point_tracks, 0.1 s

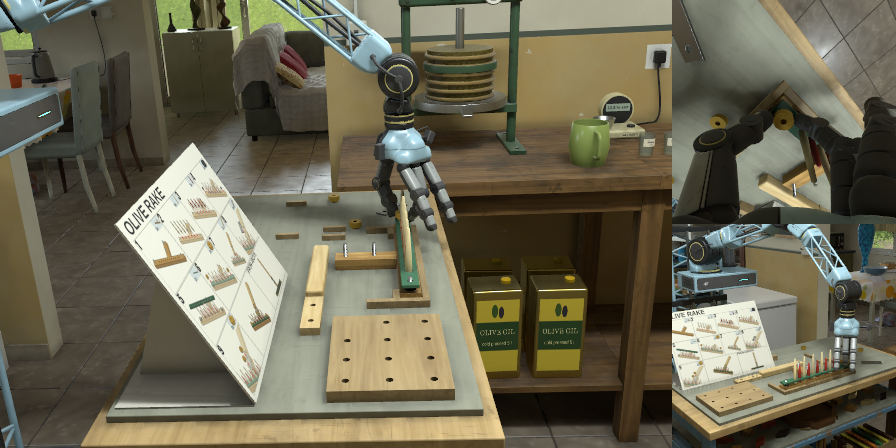R 138 -30 1502, 6 94 34, 65 22 -73, 27, tips 0 -27 176, 30 108 170, 0 23 178, -30 109 169. Base. Camera 565, -5 -94 -34
0: (399.3, 152.7, 1.461)
1: (393.0, 206.2, 1.519)
2: (409.0, 210.9, 1.485)
3: (0.000, -0.027, 0.176)
4: (0.030, 0.108, 0.170)
5: (0.000, 0.023, 0.178)
6: (-0.030, 0.109, 0.169)
base: (0.000, 0.000, 0.000)

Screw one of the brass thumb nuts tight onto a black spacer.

0: (399.3, 153.1, 1.459)
1: (390.3, 207.8, 1.511)
2: (411.5, 210.1, 1.490)
4: (0.030, 0.115, 0.166)
5: (0.000, 0.024, 0.177)
6: (-0.030, 0.116, 0.164)
